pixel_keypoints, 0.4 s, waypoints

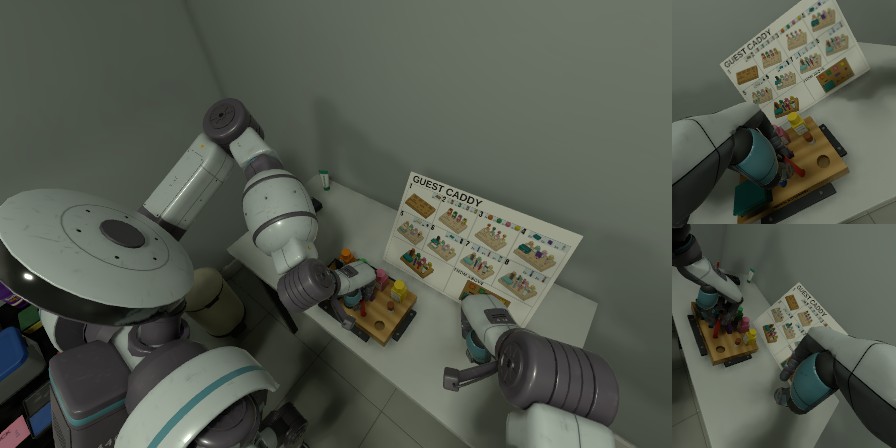R 254 223 569, 14 65 75, 10 -76 64, 4, tips 21 41 153, 24 76 155, 9 54 93. L 65 195 777, 14 65 75, -64 64 -43, 1, tips 22 -42 153, 24 -72 155, 9 -56 78. Camera 1634, -13 -65 -74

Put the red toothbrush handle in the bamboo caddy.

R647634500634682503631667497t500500500i500500500m500500500 L520579513523618514526612509t501497499i501503499m500500500
